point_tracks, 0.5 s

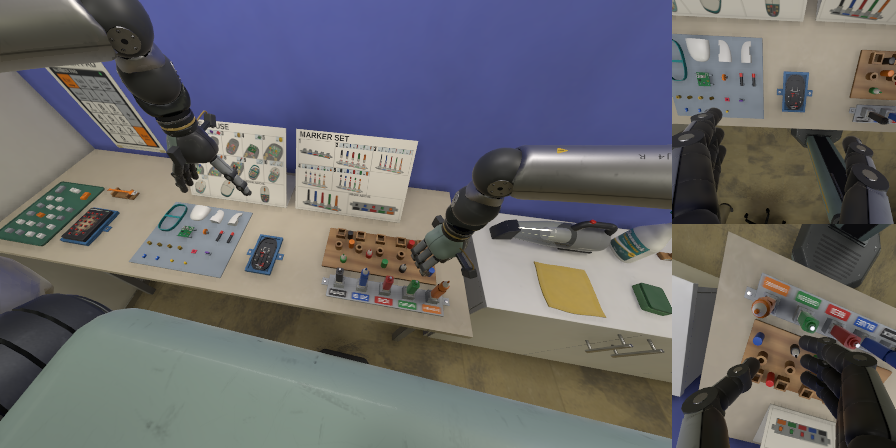R 256 102 600, 0 59 81, -96 22 -16, 44, tips 0 -36 145, 23 25 147, 0 26 147, -23 25 147. L -287 -93 536, 0 58 81, 98 17 -12, 126, tips 0 76 145, 23 -74 147, 0 -74 147, -23 -74 147. Base. Camera 710, 0 -58 -81
0: (449.0, 236.8, 0.503)
1: (441.3, 258.0, 0.606)
2: (419.9, 264.0, 0.595)
3: (0.000, -0.036, 0.145)
4: (0.023, 0.025, 0.147)
5: (0.000, 0.026, 0.147)
6: (-0.023, 0.025, 0.147)
10: (188.6, 139.8, 0.438)
11: (243.5, 188.8, 0.527)
12: (187.6, 179.6, 0.545)
13: (0.000, 0.076, 0.145)
14: (0.023, -0.074, 0.147)
15: (0.000, -0.074, 0.147)
16: (-0.023, -0.074, 0.147)
base: (0.000, 0.000, 0.000)

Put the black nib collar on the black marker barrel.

0: (432.7, 234.5, 0.540)
1: (425.0, 253.5, 0.645)
2: (411.0, 261.6, 0.630)
3: (0.000, -0.025, 0.145)
4: (0.023, 0.024, 0.147)
5: (0.000, 0.023, 0.147)
6: (-0.023, 0.024, 0.146)
10: (188.5, 139.8, 0.438)
11: (243.4, 188.8, 0.527)
12: (187.5, 179.6, 0.545)
